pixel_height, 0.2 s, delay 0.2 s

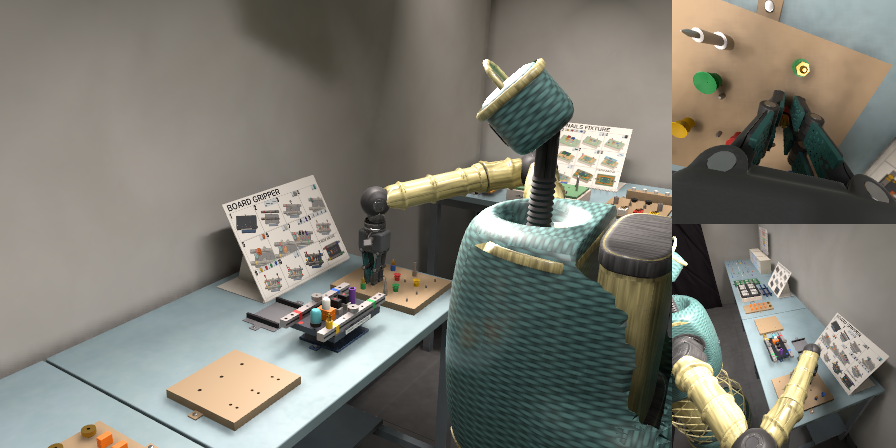R 114 765 1770, 0 100 0, -82 0 58, 11. Base. Camera 783, 0 32 95, 100 0 0

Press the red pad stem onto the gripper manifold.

R373273026500500500489 B500500500
